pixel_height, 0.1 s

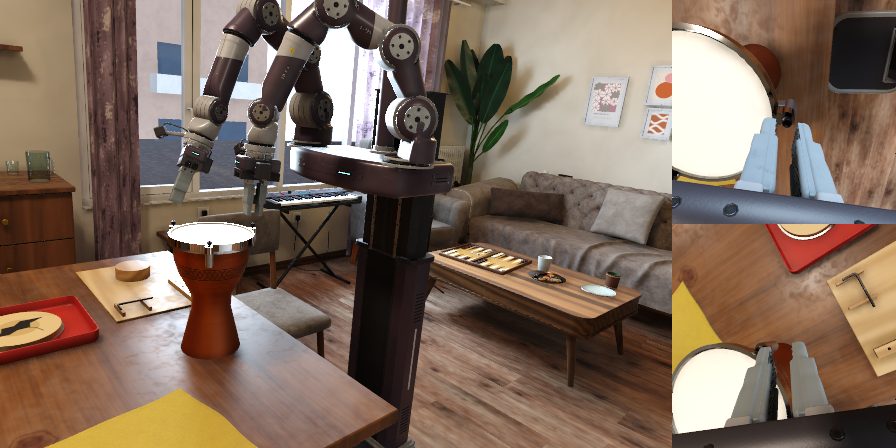R -357 242 1103, -27 91 -31, -39 19 90, 17. L -175 256 1094, -7 100 -6, 87 9 49, 17. Base. Camera 575, 2 24 97, 100 -8 0

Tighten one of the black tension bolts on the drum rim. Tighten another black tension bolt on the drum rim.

R175198330508494496500 L252208320503476499500 B500500500
